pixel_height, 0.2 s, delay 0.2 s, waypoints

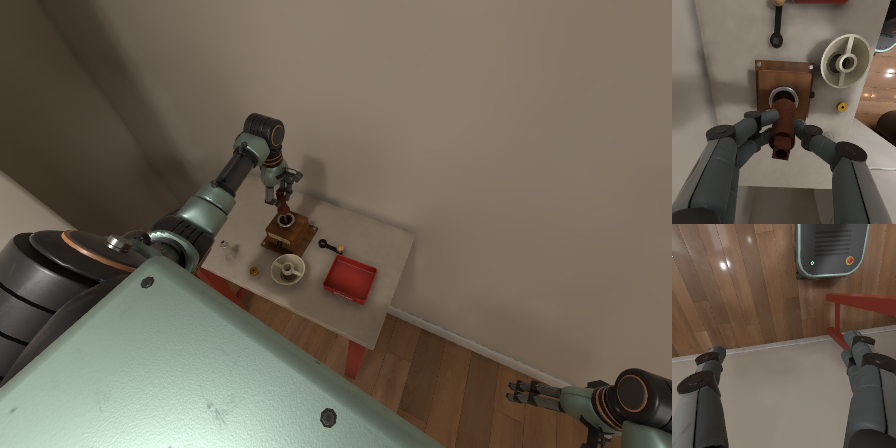R 430 679 29, 0 100 0, -85 0 52, 126, tips 0 -75 146, 12 74 147, -12 74 147. L -163 639 556, 0 100 0, -43 0 -90, 13, tips 0 16 145, 12 -14 147, -12 -15 146. Base. Head 32 54. Camera 848, 0 81 59, 100 0 0

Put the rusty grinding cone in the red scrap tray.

R552413169500500500500 L278190242500500500487t500479490i500517493m500515494 B500500500 E500500
